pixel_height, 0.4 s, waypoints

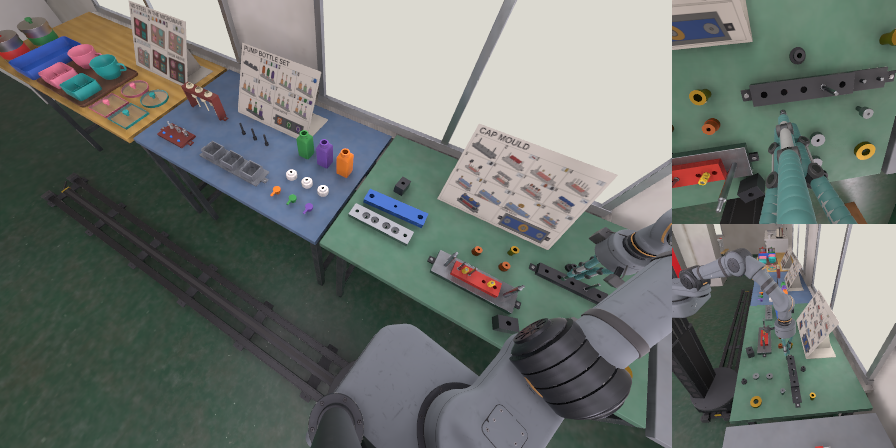R 723 782 274, 4 100 3, 100 -4 8, 6. Base. Head 40 60. Camera 891, 0 87 50, 100 0 0

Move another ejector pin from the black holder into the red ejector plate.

R525271126498500504498 B500500500
